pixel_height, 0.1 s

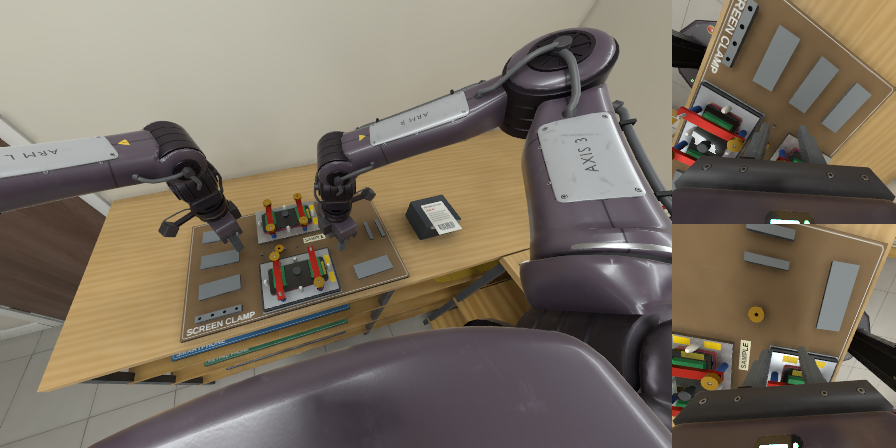R 2 534 332, 0 100 -1, 53 -1 -85, 40. L -268 502 311, 0 100 -1, -69 0 72, 40. Base. Camera 622, 0 81 59, 100 0 0

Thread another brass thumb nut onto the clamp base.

R341230066501459500500 L243239111501447500500 B500500500
